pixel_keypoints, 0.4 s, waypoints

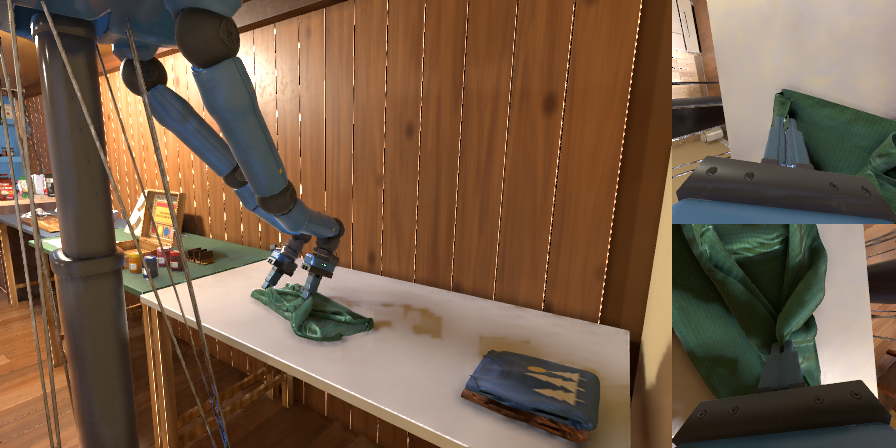R -88 224 1174, -34 94 -8, -74 -32 -60, 4. L -240 220 1306, -52 82 -23, 62 55 56, 5. Base. Camera 482, 0 -98 -17

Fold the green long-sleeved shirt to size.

R484554503473609500470608505 L450548499433594500430592504 B500500500
